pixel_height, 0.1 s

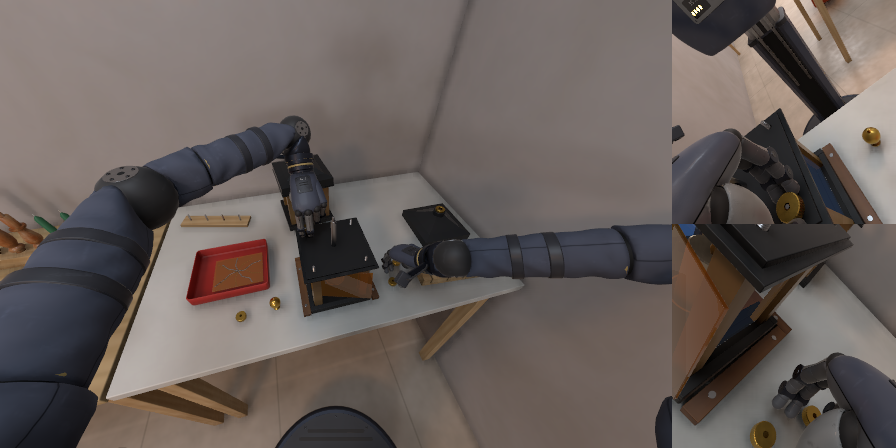R 164 549 348, 0 100 0, -46 0 89, 37, tips 14 21 124, 24 73 125, 7 72 125, -10 40 66, -21 40 60. L -78 410 398, 2 100 -1, -26 1 97, 19, tips 16 -28 124, 23 -62 125, 6 -62 125, -10 -43 57, -22 -42 52. Base. Head 0 45. Camera 589, 0 71 71, 100 0 0

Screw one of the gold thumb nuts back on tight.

R394275041500500500501t500500500i500500500m500500500r500500500l499500500 L304227180501552501485t500494499i499503499m500502499r500501501l501500501 B500500500
